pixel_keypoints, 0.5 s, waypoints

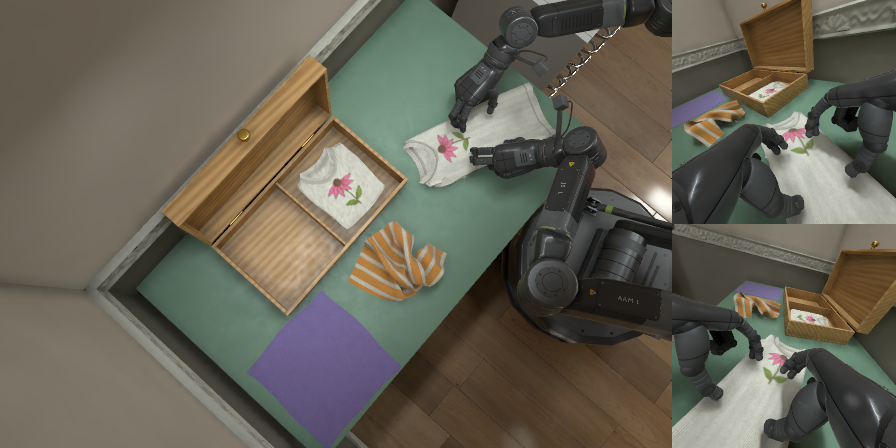R 325 -248 1339, 15 52 84, -86 49 -15, 67, tips 15 6 124, 24 88 126, 6 88 125, -10 40 66, -21 39 59. L 359 -174 1328, -20 -22 95, 94 -31 13, 68, tips 15 -5 124, 24 -89 125, 6 -88 125, -10 -40 66, -21 -39 60. Base. Camera 2115, 0 -15 -99

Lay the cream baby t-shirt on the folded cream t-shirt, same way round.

R638290522t500500500i500501500m501500500r500500500l500500500 L676397523666382521634396522t500500500i500500499m500501500r500500500l500500500 B500500500
